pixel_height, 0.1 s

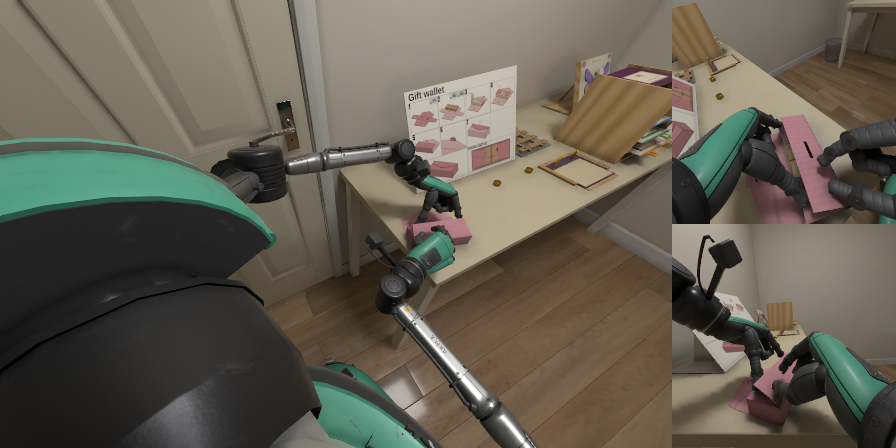R 199 453 352, 23 54 81, 86 -51 9, 7, tips 15 31 125, 16 62 126, 6 44 75, -9 40 66, -22 39 60. L 248 474 405, 7 90 -43, -99 1 -13, 76, tips 15 17 120, 16 -104 124, 7 -43 75, -10 -40 66, -21 -39 60. Base. Head 45 45. Camera 515, -5 75 66, 100 7 0

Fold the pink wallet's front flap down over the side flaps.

R427232057500500500506t498495501i500500500m500500500r500500500l500500500 L436214048500494501487t500486505i500507502m500500498r500500498l500500499 B500500500 E499500
